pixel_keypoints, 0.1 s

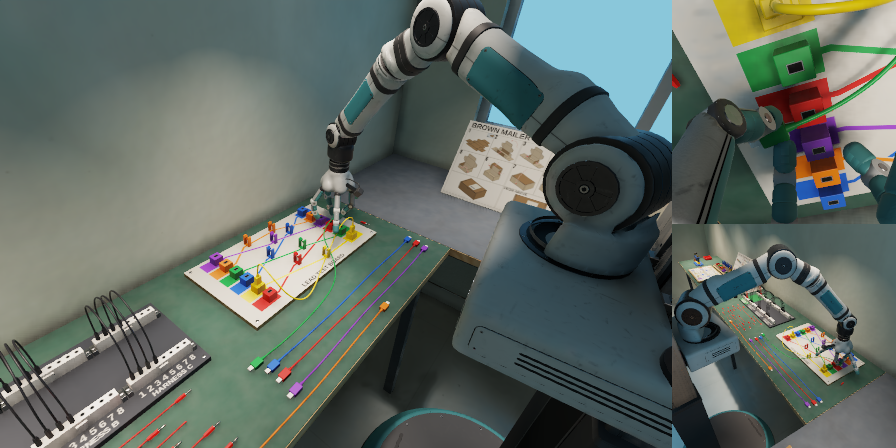R -2 -35 1079, -7 84 54, -95 -22 23, 42, tips 0 -16 147, 111 -36 129, 34 46 147, -7 11 147, -112 -37 129. Base. Camera 1367, 7 -84 -54

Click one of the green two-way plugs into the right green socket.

R501435507506489507490484505t500499499i501500499m500500500r501495499l500500499 B500500500
